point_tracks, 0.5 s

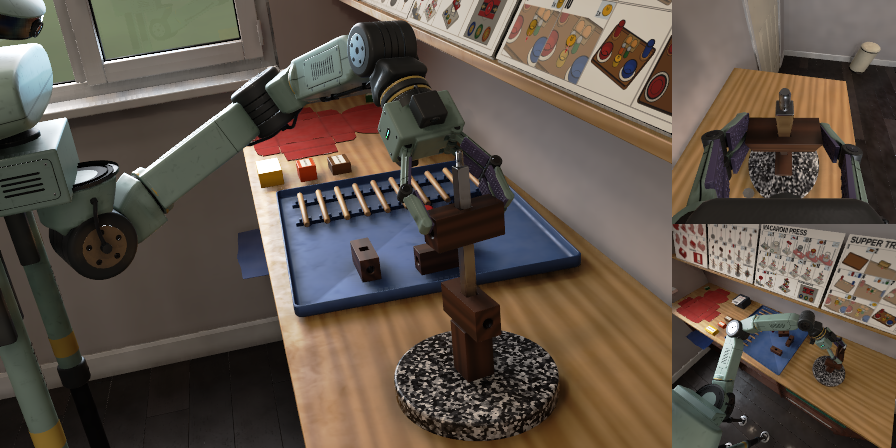R 142 -15 813, 34 84 -42, -93 25 -26, 83. Base. Camera 564, -13 -91 -39
0: (419.5, 125.5, 0.864)
1: (501.6, 198.2, 0.827)
2: (419.8, 220.6, 0.800)
base: (0.000, 0.000, 0.000)

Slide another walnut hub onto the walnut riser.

0: (424.4, 176.7, 0.890)
1: (499.6, 250.9, 0.852)
2: (429.6, 271.6, 0.828)
